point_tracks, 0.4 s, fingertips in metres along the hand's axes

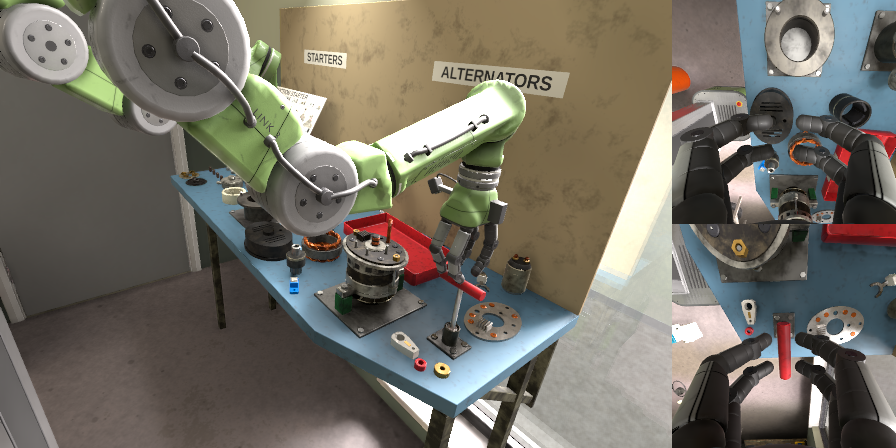R 209 73 649, -4 90 43, 82 -22 53, 25, tips 19 -20 147, 18 20 147, -18 21 146, -18 -21 146. L -180 -145 992, -4 90 43, 82 -22 54, 22, tips 18 19 131, 18 -19 130, -18 -18 130, -18 18 130. Base. Camera 500, 4 -90 -43
0: (471.9, 200.7, 0.597)
1: (449.5, 270.1, 0.637)
2: (466.7, 262.6, 0.661)
3 thumb: (0.019, -0.020, 0.147)
4 index: (0.018, 0.020, 0.147)
5 middle: (-0.018, 0.021, 0.146)
6 ring: (-0.018, -0.021, 0.146)
10: (263.6, 119.7, 0.941)
11: (272.9, 165.8, 1.004)
12: (258.1, 168.1, 0.981)
13 thumb: (0.018, 0.019, 0.131)
14 index: (0.018, -0.019, 0.130)
15 middle: (-0.018, -0.018, 0.130)
16 ring: (-0.018, 0.018, 0.130)
base: (0.000, 0.000, 0.000)

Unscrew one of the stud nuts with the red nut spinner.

0: (469.4, 214.2, 0.608)
1: (447.6, 281.7, 0.647)
2: (464.4, 273.8, 0.672)
5 middle: (-0.018, 0.021, 0.147)
6 ring: (-0.018, -0.021, 0.147)
10: (263.8, 119.8, 0.941)
11: (273.1, 165.9, 1.004)
12: (258.3, 168.2, 0.981)
13 thumb: (0.018, 0.019, 0.130)
